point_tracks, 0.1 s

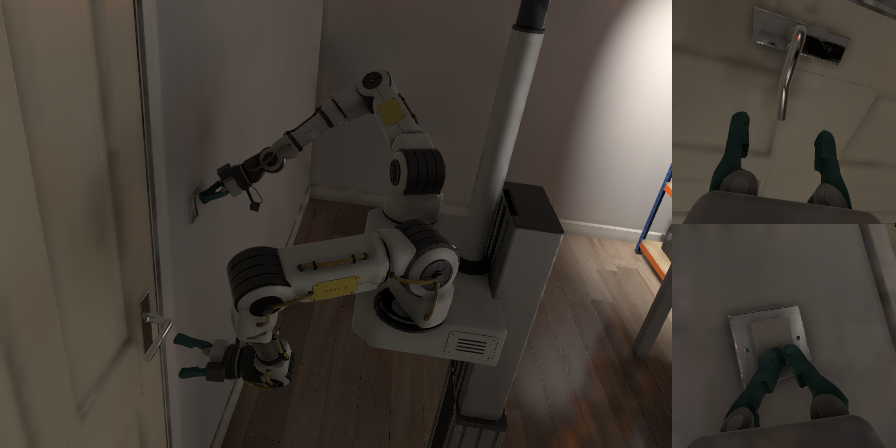R -332 -68 1424, -88 48 0, 27 50 -83, 0. L -306 265 1126, -99 -7 11, -1 89 46, 72. Camera 1834, 10 -87 -49
0: (245.5, 173.3, 1.424)
1: (203.7, 194.3, 1.432)
2: (204.3, 197.9, 1.416)
10: (240.4, 361.4, 1.112)
11: (184.6, 373.1, 1.147)
12: (179.4, 337.2, 1.104)

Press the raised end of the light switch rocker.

0: (244.4, 173.4, 1.424)
1: (202.6, 194.4, 1.433)
2: (203.2, 198.0, 1.417)
10: (239.0, 359.0, 1.118)
11: (183.0, 371.0, 1.150)
12: (177.7, 335.9, 1.106)
